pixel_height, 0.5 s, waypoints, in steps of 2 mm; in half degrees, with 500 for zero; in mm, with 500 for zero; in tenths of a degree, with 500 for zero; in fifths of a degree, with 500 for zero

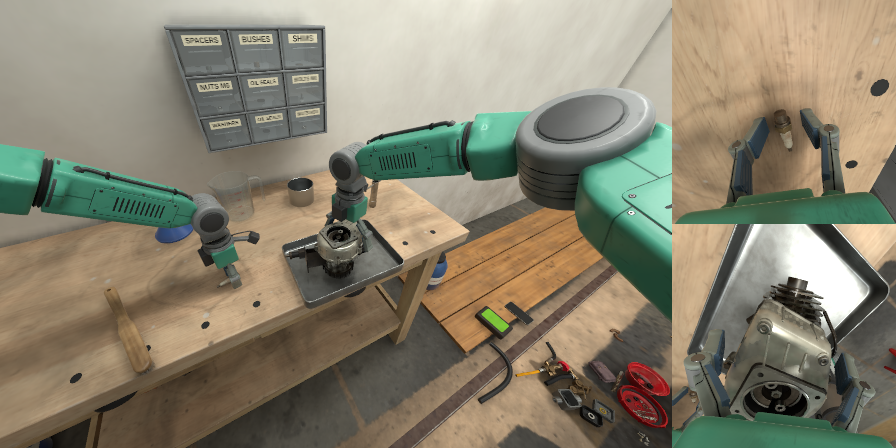R 34 446 472, 0 100 0, 75 0 -66, 116. L -278 538 408, 0 100 -1, 62 -1 -78, 42. Base. Head 0 40. Camera 1430, 0 65 76, 100 -1 0

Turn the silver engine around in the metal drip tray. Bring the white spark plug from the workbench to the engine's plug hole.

R346237492500500500480 L232277446501500500458 B500500500
